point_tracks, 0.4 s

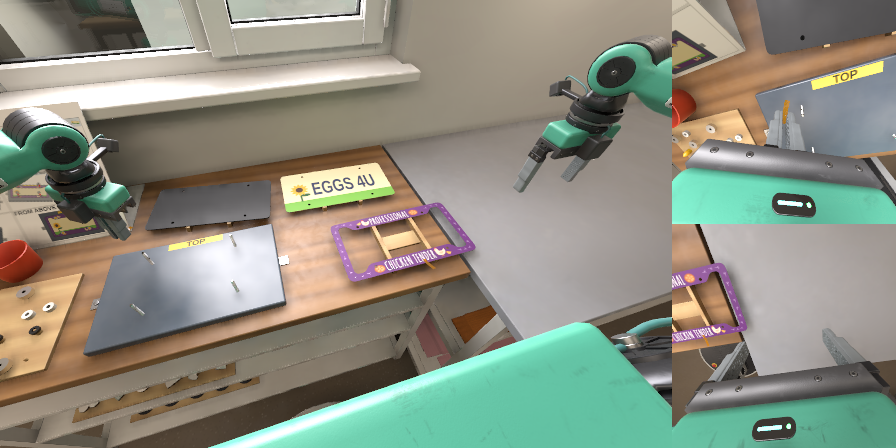R 424 -90 551, 0 67 74, 96 -21 19, 110. L -434 17 544, -10 66 74, 97 21 -6, 6. Base. Head -16 48. Camera 525, 0 -67 -75
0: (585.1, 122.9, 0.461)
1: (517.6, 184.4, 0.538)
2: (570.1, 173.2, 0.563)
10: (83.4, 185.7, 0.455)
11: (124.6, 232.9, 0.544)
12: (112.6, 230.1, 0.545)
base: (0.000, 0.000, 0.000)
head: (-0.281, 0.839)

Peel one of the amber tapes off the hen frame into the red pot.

0: (585.1, 122.9, 0.461)
1: (517.6, 184.5, 0.538)
2: (570.1, 173.2, 0.562)
10: (22.8, 188.4, 0.451)
11: (72.2, 234.8, 0.540)
12: (61.3, 233.8, 0.538)
head: (-0.282, 0.838)
